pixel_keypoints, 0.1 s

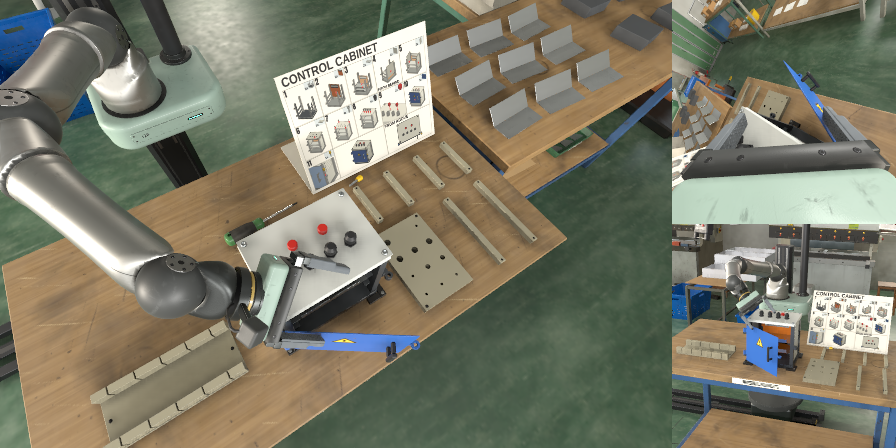R -12 125 513, 82 23 52, -32 94 9, 110. Base. Camera 750, 2 -47 -88

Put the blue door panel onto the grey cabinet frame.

R422599499509559499479674499 B500500500
